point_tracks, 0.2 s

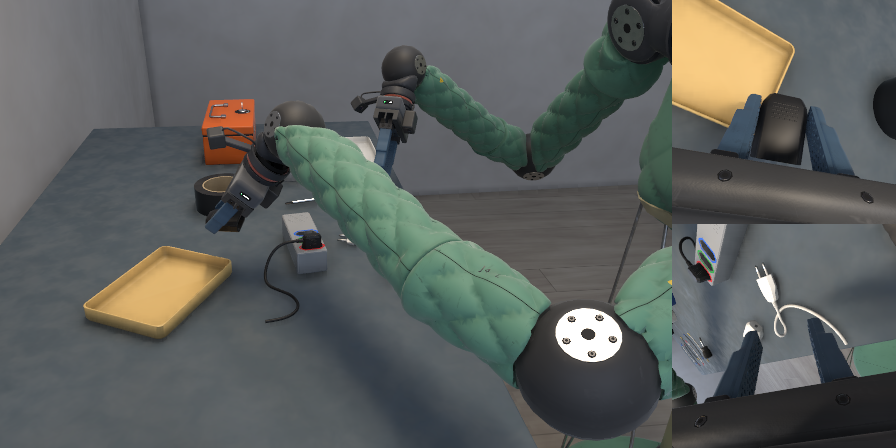R 89 -110 1148, -22 95 -21, 27 27 92, 43. L -187 -13 966, -62 56 55, 16 -59 79, 41. Camera 528, 0 -89 -45
0: (394.2, 108.0, 1.173)
1: (378.4, 159.4, 1.119)
2: (385.0, 171.1, 1.177)
10: (259.7, 169.1, 0.901)
11: (224.0, 203.8, 0.990)
12: (212.1, 226.0, 0.942)

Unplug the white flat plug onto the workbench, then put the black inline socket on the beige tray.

0: (394.3, 106.1, 1.176)
1: (378.7, 157.4, 1.121)
2: (385.2, 169.2, 1.179)
10: (237.0, 181.0, 0.893)
11: (198.5, 220.7, 0.971)
12: (186.3, 236.8, 0.927)
